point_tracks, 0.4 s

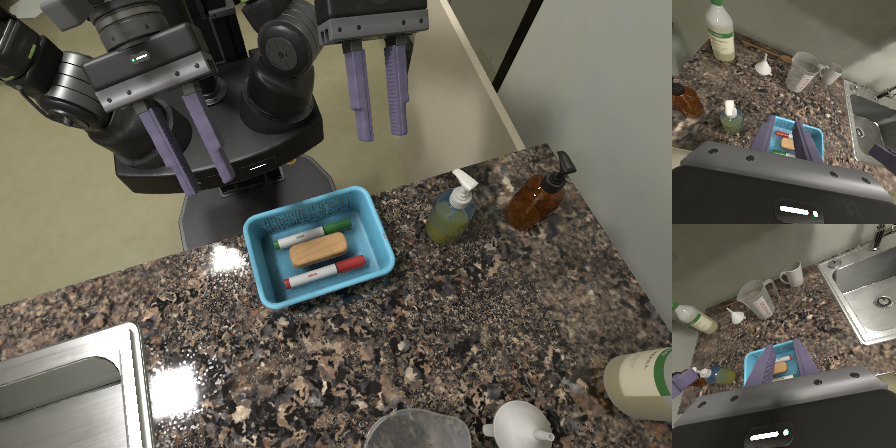R -143 -52 444, 34 87 36, -94 35 3, 32. L 54 -113 467, 13 93 34, -94 22 -25, 32. Camera 1547, -2 -40 -91
0: (152.4, 67.4, 0.401)
1: (227.9, 167.8, 0.443)
2: (185.1, 184.2, 0.445)
10: (370.4, 12.8, 0.426)
11: (360.6, 130.0, 0.460)
12: (400.7, 122.8, 0.473)

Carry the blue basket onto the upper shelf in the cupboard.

0: (167.4, 94.0, 0.435)
1: (236.1, 184.8, 0.478)
2: (196.4, 200.0, 0.479)
10: (368.4, 42.3, 0.461)
11: (359.4, 149.3, 0.495)
12: (396.8, 142.1, 0.508)
